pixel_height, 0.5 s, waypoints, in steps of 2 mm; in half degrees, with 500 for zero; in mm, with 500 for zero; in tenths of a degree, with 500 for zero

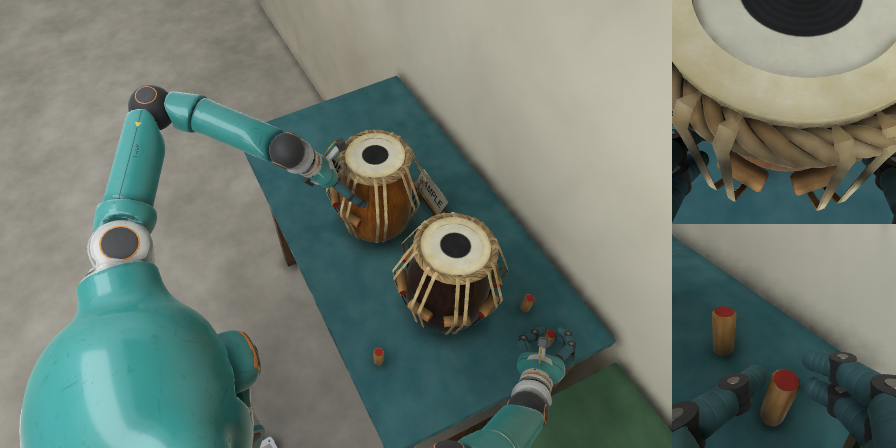R 396 1099 459, 46 39 80, 88 -28 -38, 25, tips 0 -21 146, 12 21 147, -12 20 147. L -40 952 787, 47 84 28, 52 0 -86, 112, tips 0 66 146, 12 -64 147, -12 -64 147. Base. Camera 1919, -6 81 58, 100 7 0

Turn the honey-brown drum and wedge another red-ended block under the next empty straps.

R550333410500500500476t500523492i500482494m500481493 L346184482500500500480t500488499i500515500m500502499 B500500500
